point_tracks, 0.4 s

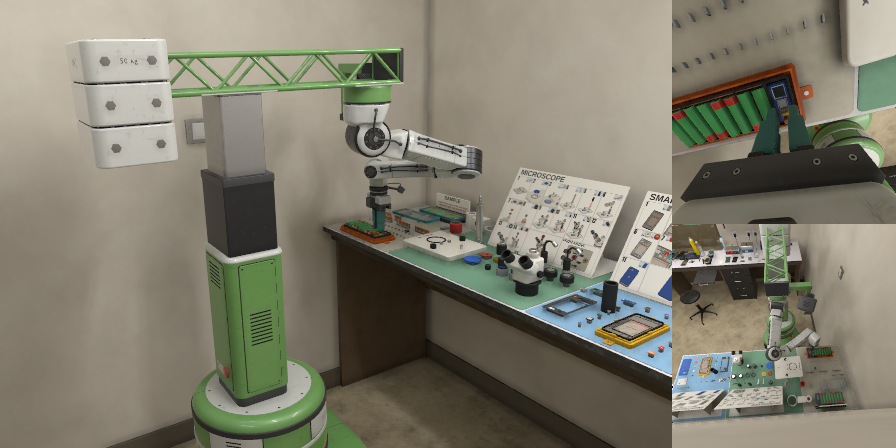R 160 7 2172, 3 96 28, 46 24 -86, 17. Base. Camera 671, -3 -96 -28
0: (377.7, 193.6, 2.139)
1: (375.4, 223.8, 2.188)
2: (380.5, 226.2, 2.157)
base: (0.000, 0.000, 0.000)

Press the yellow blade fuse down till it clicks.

0: (377.8, 193.2, 2.140)
1: (378.8, 223.4, 2.189)
2: (377.2, 226.1, 2.155)
